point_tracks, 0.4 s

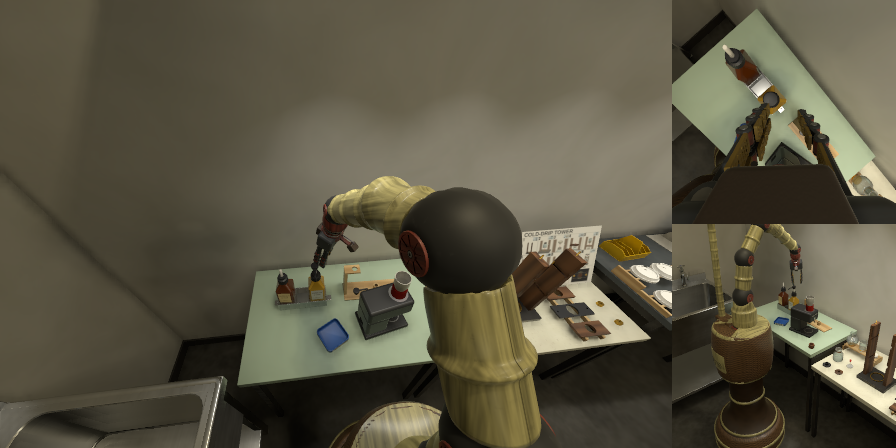R -42 118 861, -18 56 81, 53 -63 56, 45. Base. Camera 1745, 0 -74 -67
0: (328.7, 238.6, 0.764)
1: (318.4, 261.8, 0.843)
2: (328.4, 249.2, 0.879)
base: (0.000, 0.000, 0.000)

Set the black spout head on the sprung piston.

0: (358.3, 240.2, 0.801)
1: (347.7, 264.3, 0.874)
2: (351.2, 250.2, 0.915)
